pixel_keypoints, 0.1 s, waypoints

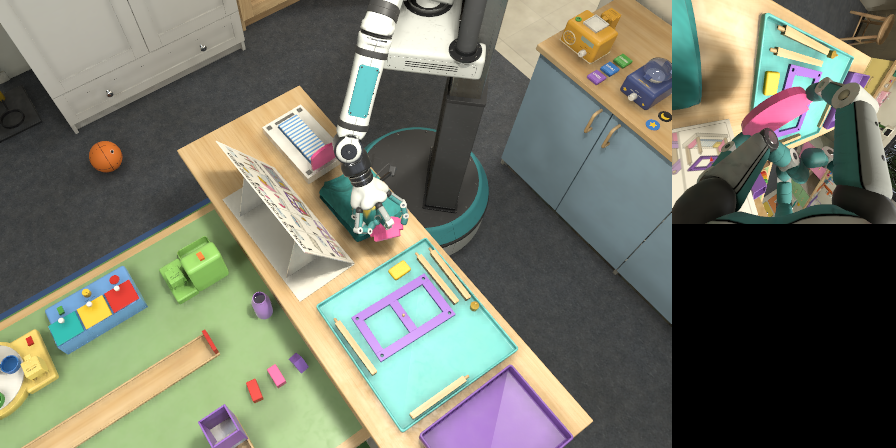R 127 11 1538, 39 80 46, -21 56 -80, 39, tips 0 28 100, 51 -17 147, 16 22 108, -16 22 108, -52 -16 147. Base. Camera 1518, -3 -48 -87

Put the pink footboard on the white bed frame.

R528421513550466508541486515t500500500i486501498m500500500r500499501l513501499 B501499500
